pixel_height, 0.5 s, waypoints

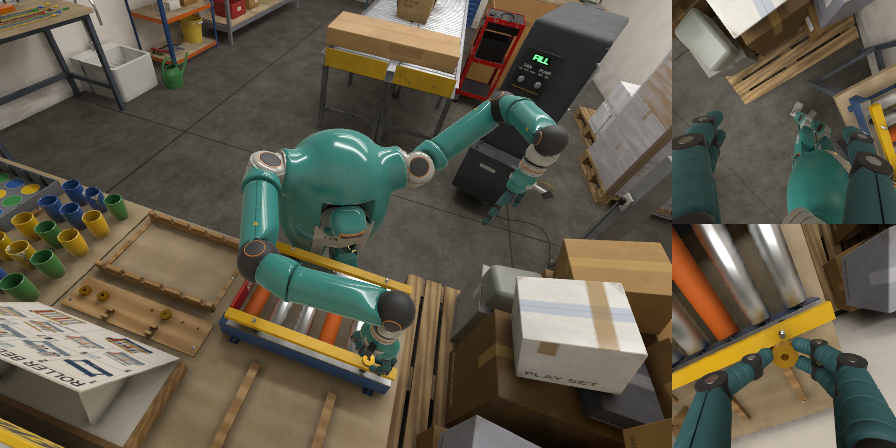R 173 750 270, -1 100 -1, 76 0 -64, 21, tips 0 -20 145, 12 17 146, -12 19 147. L 556 592 650, 0 100 0, -78 0 -63, 126, tips 0 75 145, 12 -74 147, -12 -74 147. Base. Camera 930, 9 73 67, 99 -12 0

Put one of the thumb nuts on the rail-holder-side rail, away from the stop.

R368356168500500500485t500506498i500494498m500494498 B500500500
